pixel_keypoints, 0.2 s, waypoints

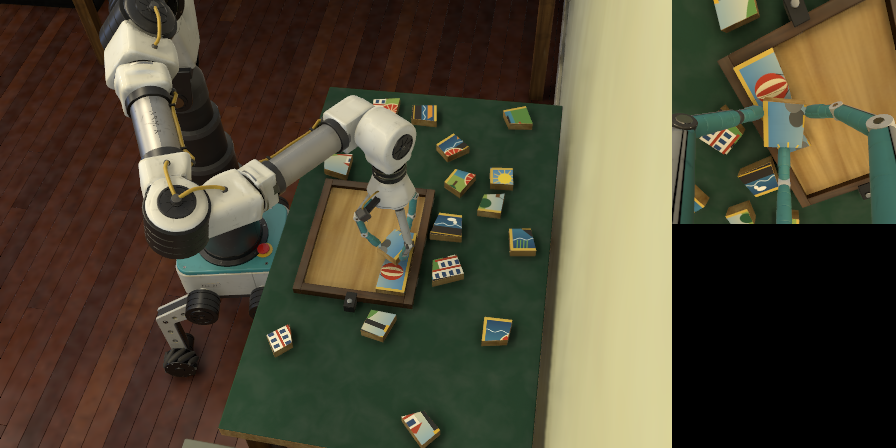R 113 36 1600, 10 62 78, -37 -71 60, 53, tips 0 -33 199, 29 17 199, -28 17 199. Base. Camera 1354, -10 -61 -78

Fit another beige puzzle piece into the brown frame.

R563426528576498532555474522t500505499i493496499m507496499 B500500500
